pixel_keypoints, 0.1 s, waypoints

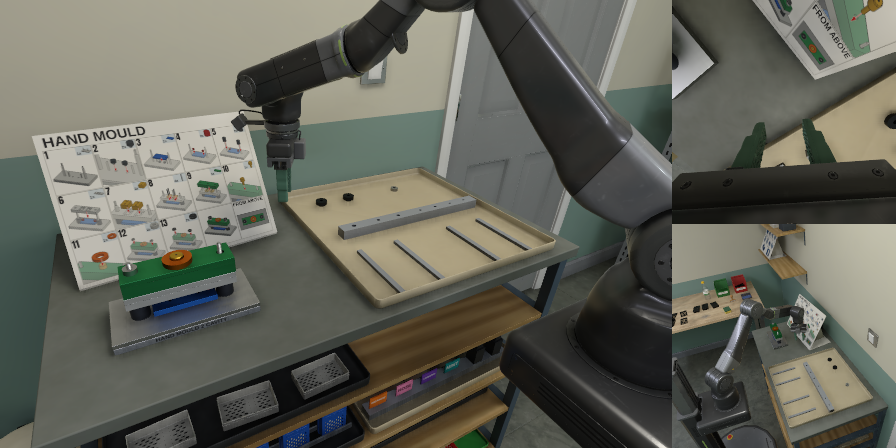R -110 -70 865, -2 88 48, 3 -47 88, 42. Base. Camera 499, 3 -88 -48

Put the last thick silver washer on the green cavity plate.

R473361568473447567475431563 B500500499
